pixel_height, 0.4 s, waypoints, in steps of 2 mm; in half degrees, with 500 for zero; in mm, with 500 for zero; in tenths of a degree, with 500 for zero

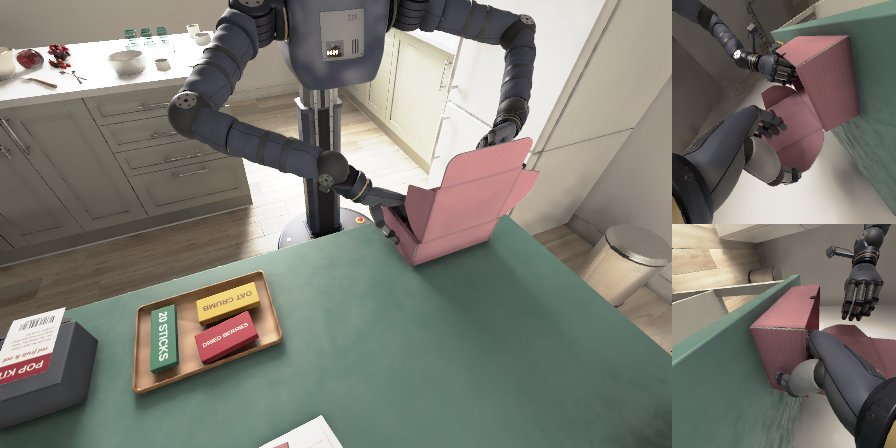R 141 523 493, 35 74 -57, 85 0 53, 4, tips 15 40 123, 20 60 124, 4 58 125, -12 57 122, -27 57 109. L 374 410 580, 14 17 -98, 99 0 14, 64, tips 15 -8 124, 21 -86 125, 4 -87 125, -13 -87 121, -28 -90 109. Base. Camera 1419, 0 70 72, 100 0 0

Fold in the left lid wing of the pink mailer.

R398237448500500500496t496521490i500486494m500490495r501496499l500500500 L504173504500500500501t500500500i500499500m500500500r500499500l500500501 B559500501
